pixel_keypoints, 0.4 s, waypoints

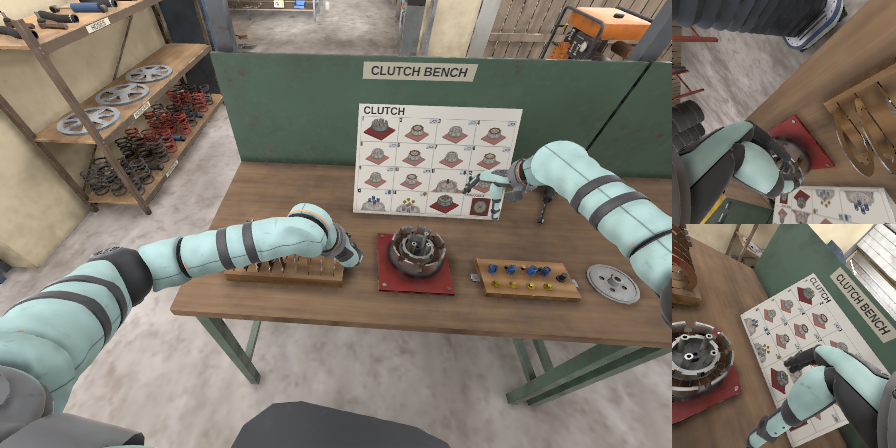R 350 -52 704, 0 67 74, -39 -68 62, 81, tips 13 -10 103, 18 89 104, 3 90 105. L 35 43 661, 23 -31 92, -56 -82 -13, 10, tips 13 -24 104, 13 -55 105, 6 -37 62. Base. Head 11 47. Camera 703, 0 -67 -74

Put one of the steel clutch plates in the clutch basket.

R662405500t500500500i500500500m500500500 L488524492490513510497521503t500500500i500500500m500500500 B500500500 E500500
